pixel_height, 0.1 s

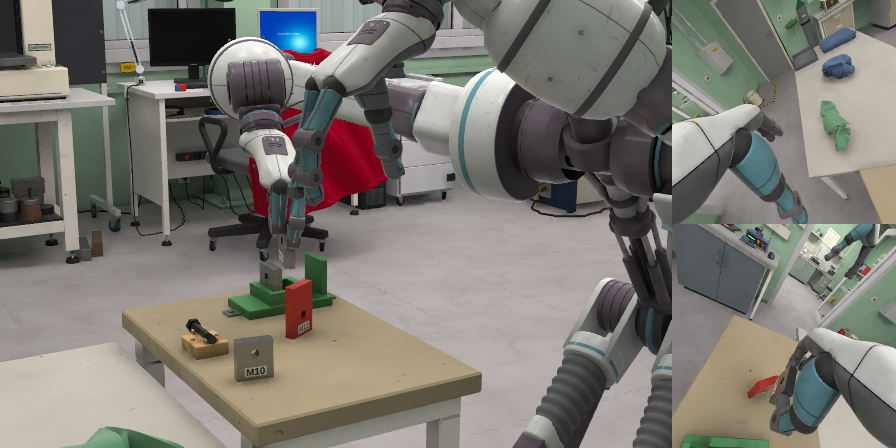R -76 390 1473, -1 100 -1, 24 -1 -97, 26, tips 24 27 134, 24 91 138, 8 56 79. L 15 204 1059, 0 100 0, 67 0 74, 119, tips 22 14 152, 30 -130 154, 6 -130 154. Camera 524, 0 24 97, 100 0 0

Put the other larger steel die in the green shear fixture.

R285235132502487499485t502520493i503480494m500500500 L350173319500500500500
